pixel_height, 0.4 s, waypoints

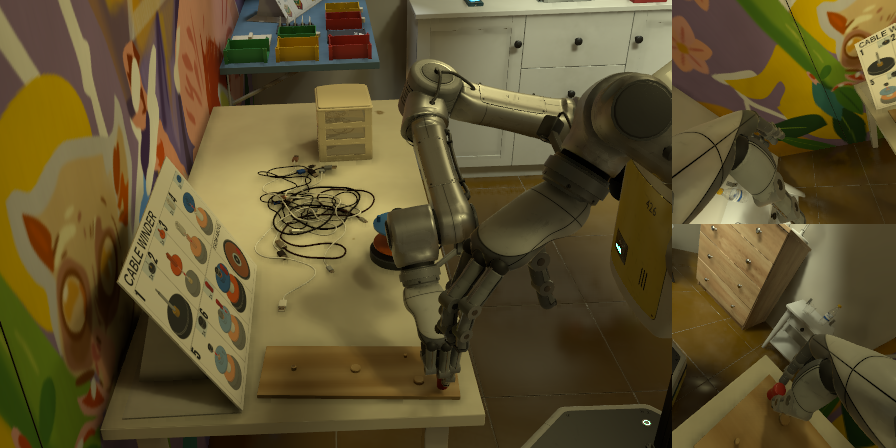R 144 797 887, 0 100 0, 27 0 -96, 8, tips 16 34 135, 17 68 136, 7 47 80, -11 44 71. L 155 470 616, -1 100 0, 90 0 43, 104, tips 9 10 133, 25 -112 135, 6 -113 135, -11 -113 131. Base. Camera 838, -2 50 86, 100 3 0

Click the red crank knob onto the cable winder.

R441370040500500500492t504533486i506468485m500500497r500500497 B500500500
